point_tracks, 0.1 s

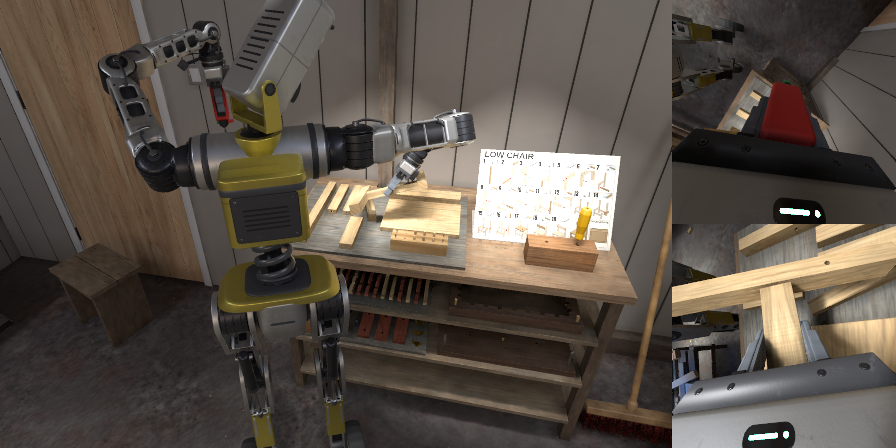R 177 -113 1499, -57 76 31, 14 -28 95, 45. L -353 -365 1353, 7 85 53, -17 -51 84, 42. Base. Camera 1620, -4 -85 -53
0: (408.9, 161.4, 1.462)
1: (386.7, 191.8, 1.469)
2: (387.3, 187.8, 1.530)
10: (212.1, 64.2, 1.290)
11: (220.9, 101.8, 1.379)
12: (220.0, 107.5, 1.327)
base: (0.000, 0.000, 0.000)

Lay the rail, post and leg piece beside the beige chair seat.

0: (421.7, 171.8, 1.461)
1: (395.6, 198.5, 1.483)
2: (396.4, 193.3, 1.533)
10: (212.0, 63.8, 1.289)
11: (220.7, 101.9, 1.374)
12: (219.9, 106.7, 1.330)
